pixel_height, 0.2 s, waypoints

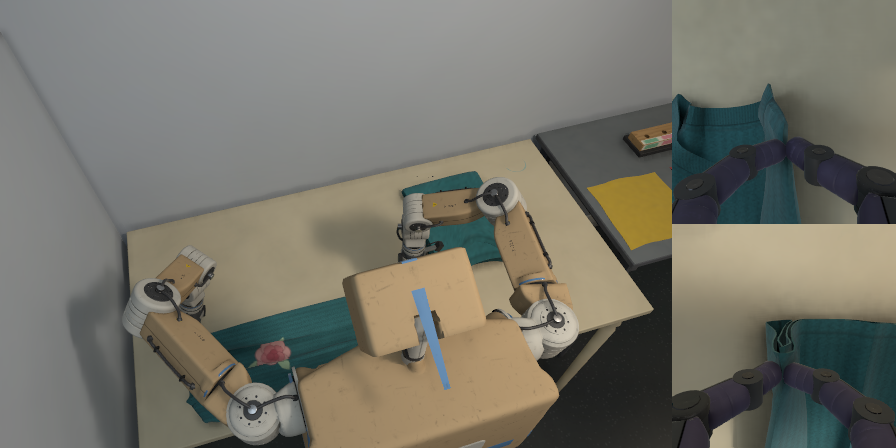R 179 1314 790, 3 100 -7, 28 -8 -96, 0, tips 0 -9 144, 0 7 144. L -424 1315 622, -23 96 -14, -28 8 96, 0, tips 0 9 144, 0 -6 143. Base. Camera 1409, -2 80 60, 100 3 0

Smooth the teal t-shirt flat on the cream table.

R407279076498500500500t500523487i500468479 L190335077501500500500t500477486i500532478 B500500500
